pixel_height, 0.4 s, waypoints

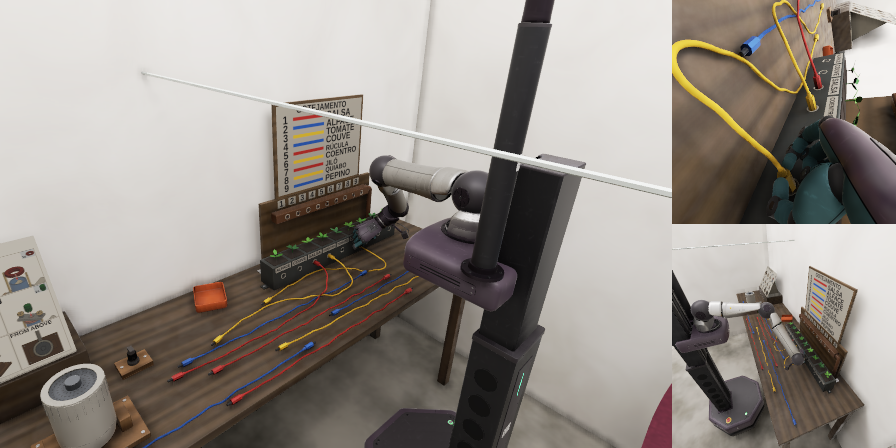R 114 795 1471, -41 82 40, -70 0 -72, 3, tips 19 34 106, 19 59 108, 7 45 63, -10 44 56, -22 42 51. Base. Camera 834, 1 43 90, 100 -3 0

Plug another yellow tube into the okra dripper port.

R356246039500500500506t500496500i500503500m500499501r500500501l500500500
